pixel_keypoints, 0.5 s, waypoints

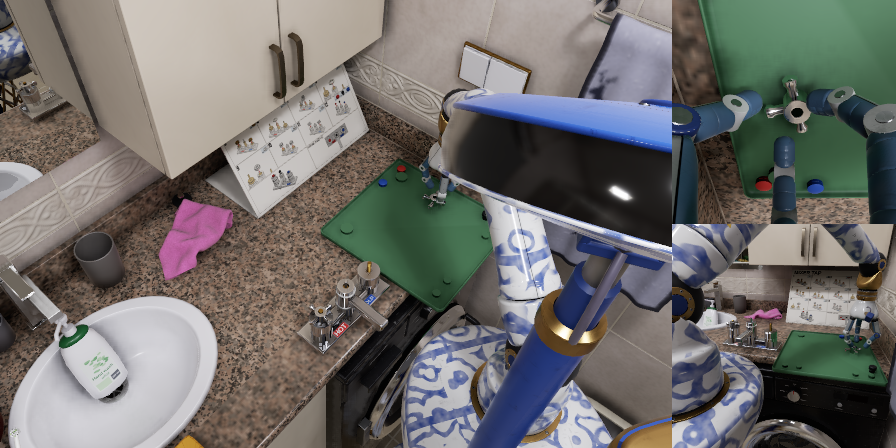R 251 -83 1397, -2 63 77, -94 25 -23, 39, tips 0 -27 146, 24 14 147, -24 14 146. Base. Camera 1071, 1 -64 -77

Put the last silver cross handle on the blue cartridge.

R609405514610454513592462514t500506500i495497500m504498500
